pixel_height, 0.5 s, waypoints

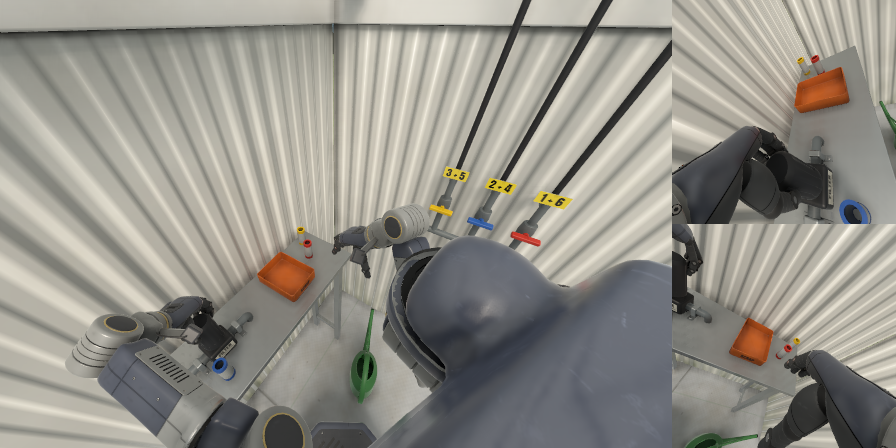R 41 494 386, 0 100 0, -70 0 71, 96, tips 15 -12 123, 21 106 124, 4 106 125, -13 107 122, -28 104 102. L -339 577 244, 1 100 0, 2 0 -100, 48, tips 14 -15 124, 21 -78 125, 4 -78 125, -13 -72 122, -27 -74 109. Base. Camera 722, 0 68 74, 100 0 0

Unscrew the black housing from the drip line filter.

R350260228 L202325146499383500485t503468492i499519496m500512497r500502500l500501500 B500500500
